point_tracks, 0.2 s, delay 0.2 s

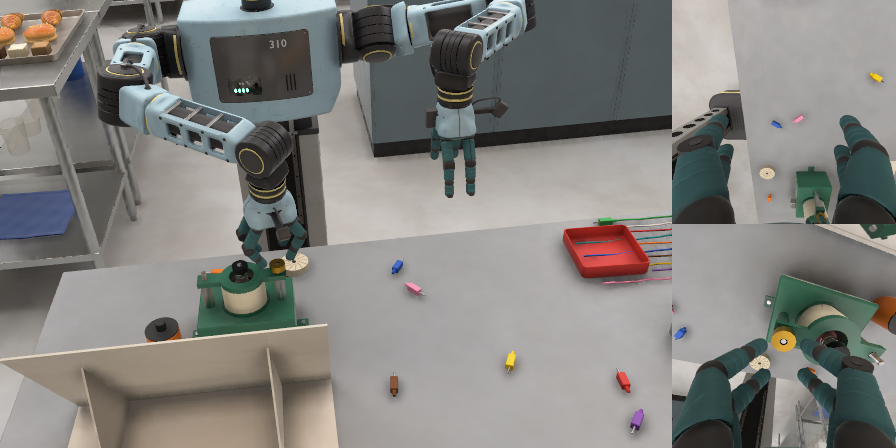R -109 45 1208, 0 72 70, -93 25 -26, 33, tips 19 -25 131, 19 25 131, -19 23 131, -19 -23 131. L 208 -97 1254, 6 82 57, 8 57 -82, 112, tips 19 66 131, 19 -66 131, -19 -66 131, -19 66 131. Base. Camera 885, -6 -82 -57
0: (267.4, 197.7, 1.125)
1: (286.6, 245.3, 1.215)
2: (257.3, 253.2, 1.201)
3: (0.019, -0.025, 0.131)
4: (0.019, 0.025, 0.131)
5: (-0.019, 0.023, 0.131)
6: (-0.019, -0.023, 0.131)
10: (453.5, 107.9, 1.186)
11: (459.2, 188.1, 1.200)
12: (443.4, 151.2, 1.308)
13: (0.019, 0.066, 0.131)
14: (0.019, -0.066, 0.131)
15: (-0.019, -0.066, 0.131)
16: (-0.019, 0.066, 0.131)
base: (0.000, 0.000, 0.000)

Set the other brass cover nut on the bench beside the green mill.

0: (266.2, 197.4, 1.126)
1: (293.5, 255.3, 1.190)
2: (272.1, 244.1, 1.220)
3: (0.019, -0.024, 0.131)
5: (-0.019, 0.024, 0.131)
6: (-0.019, -0.024, 0.131)
10: (453.8, 107.8, 1.186)
11: (459.4, 188.0, 1.201)
12: (443.5, 151.1, 1.309)
